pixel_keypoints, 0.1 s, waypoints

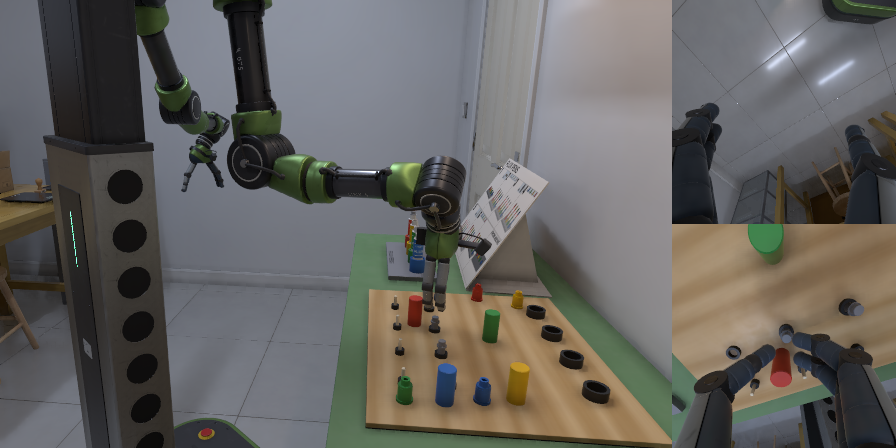R 188 139 880, -3 97 26, -38 23 -90, 17, tips 0 -18 145, 12 17 146, -12 17 146. L -498 -143 1767, -2 97 26, -70 17 -69, 126, tips 0 75 145, 12 -74 147, -12 -74 147. Base. Camera 433, 2 -97 -26

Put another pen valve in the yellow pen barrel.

R604542510599627505596636514t500504500i500494500m500496500 L365394500 B500500500
